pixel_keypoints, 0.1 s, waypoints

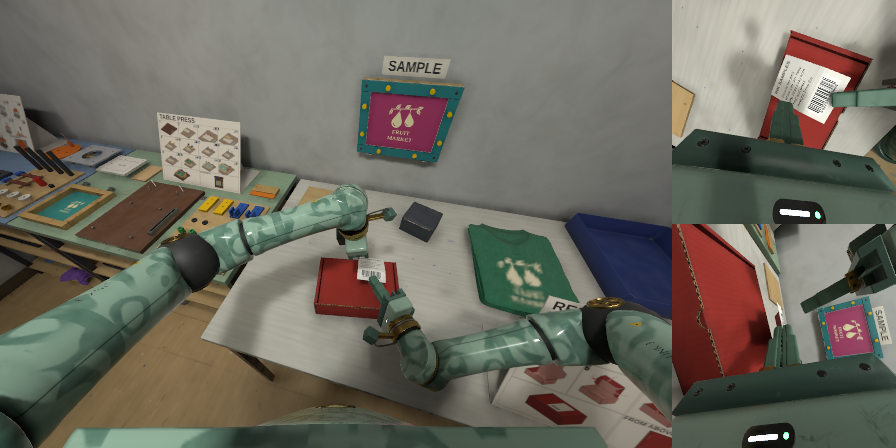R 100 152 591, -35 -57 75, 3 -80 -60, 0. L 69 75 614, 22 52 82, 2 84 -54, 0. Base. Head 0 47. Camera 1474, 0 -68 -73

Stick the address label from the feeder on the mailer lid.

R559658475531597473531593480 L525495513529541499529528509 B500500501 E496498
